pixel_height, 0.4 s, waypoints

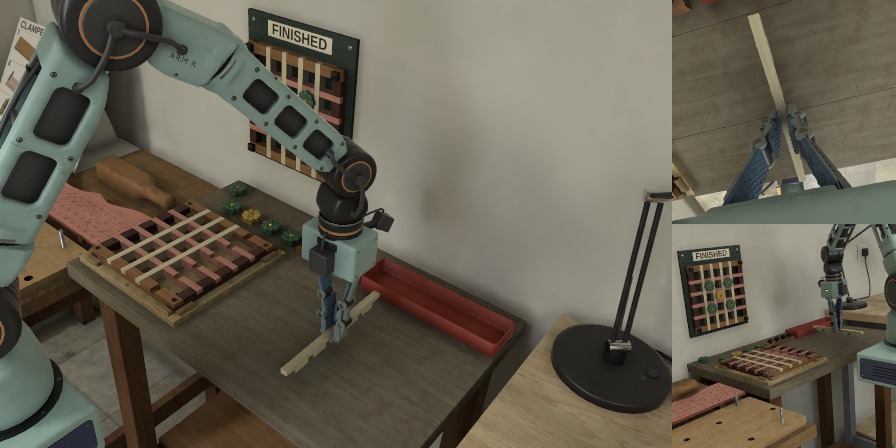R 34 673 742, 0 100 -1, 79 -1 -61, 11. Base. Camera 725, 3 55 84, 100 -5 0

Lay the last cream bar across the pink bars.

R294290076500501501495 B500500500
